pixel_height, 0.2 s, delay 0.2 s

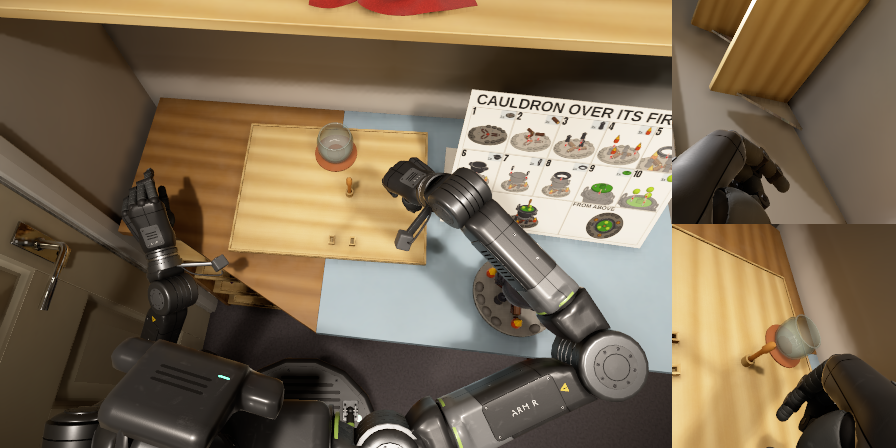R 98 804 374, 11 99 12, -69 -1 73, 14, tips 15 27 124, 15 67 126, 6 44 74, -10 40 67, -21 39 60. L -388 774 406, -25 24 94, 9 97 -23, 22, tips 15 -21 124, 15 -72 125, 7 -43 74, -10 -40 66, -22 -39 60. Base. Camera 927, -4 93 37, 100 4 0

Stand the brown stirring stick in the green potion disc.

R361179111490510510499t500500500i500500500m500500500r500500500l500500499 L155182153500500500501t500499500i500500500m500500500r500500499l501500499 B500500500
